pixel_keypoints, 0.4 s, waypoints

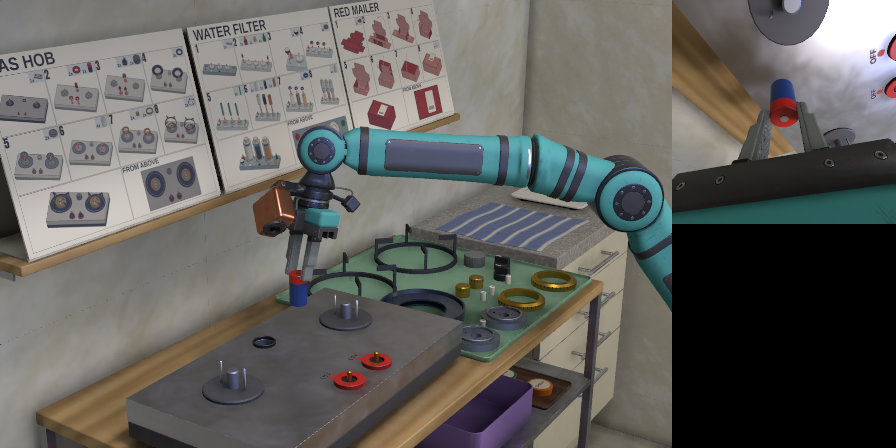R -67 85 1771, -18 97 14, 69 23 -69, 31. Camera 831, 0 -95 -31

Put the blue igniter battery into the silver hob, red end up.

R437519472419614468436623474
